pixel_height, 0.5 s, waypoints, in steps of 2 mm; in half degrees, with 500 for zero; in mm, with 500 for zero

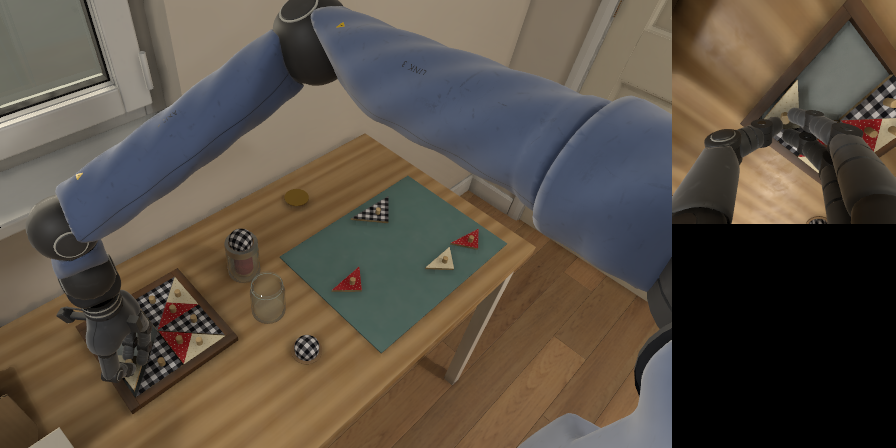R -333 869 452, 0 100 0, 14 0 99, 2, tips 0 -13 177, 15 14 179, -15 9 177. Camera 1691, 4 72 69, 100 -6 0

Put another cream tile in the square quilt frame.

R132364402500504500498t500505498i500495499m500499501
